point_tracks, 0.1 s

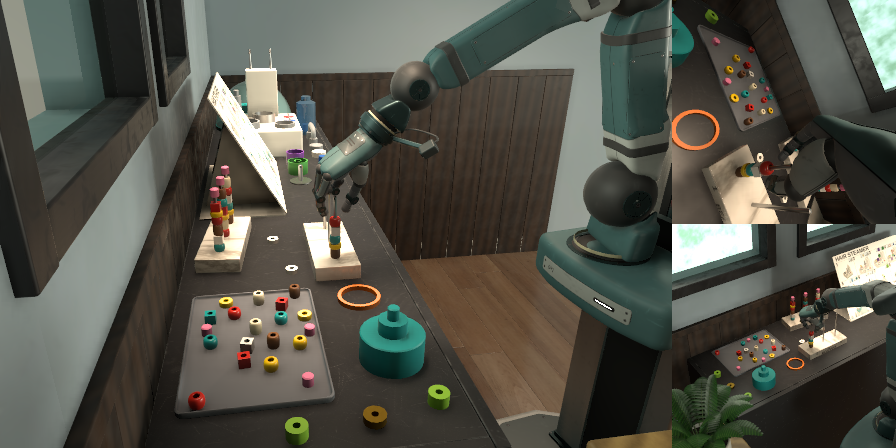R -1 -28 914, -14 77 63, -90 17 -41, 14, tips 15 26 124, 16 67 125, 6 44 71. Base. Camera 454, 0 -92 -39
0: (345.1, 145.9, 0.839)
1: (343.2, 204.8, 0.921)
2: (325.0, 208.0, 0.907)
3: (0.015, 0.026, 0.124)
4: (0.016, 0.067, 0.125)
5: (0.006, 0.044, 0.071)
base: (0.000, 0.000, 0.000)

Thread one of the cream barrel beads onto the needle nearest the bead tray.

0: (345.1, 137.7, 0.834)
1: (343.4, 197.7, 0.916)
2: (324.8, 200.8, 0.902)
3: (0.016, 0.026, 0.124)
5: (0.006, 0.044, 0.073)
